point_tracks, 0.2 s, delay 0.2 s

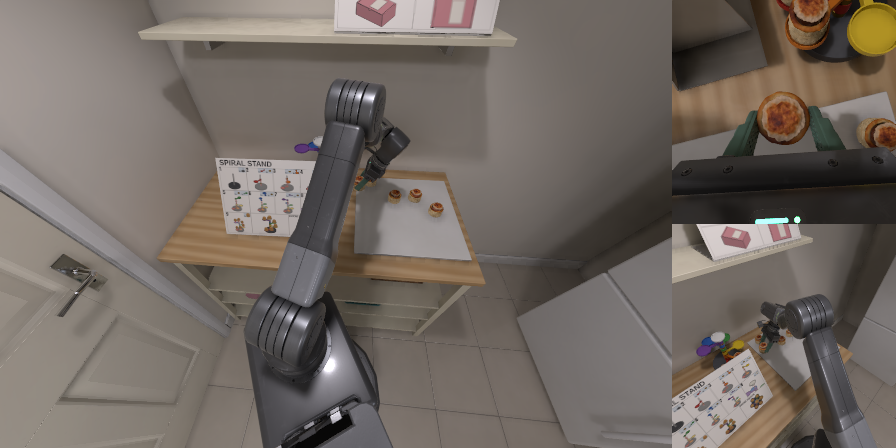R 99 -172 932, -48 47 74, 25 -74 63, 54. Base. Head -24 50. Camera 1578, 0 -64 -77
0: (376.5, 162.3, 0.843)
1: (357.0, 187.3, 0.909)
2: (360.3, 176.2, 0.955)
base: (0.000, 0.000, 0.000)
head: (-0.420, 0.873)

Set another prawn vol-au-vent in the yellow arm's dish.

0: (364.3, 143.6, 0.894)
1: (345.9, 166.5, 0.969)
2: (352.4, 157.6, 1.011)
head: (-0.422, 0.871)
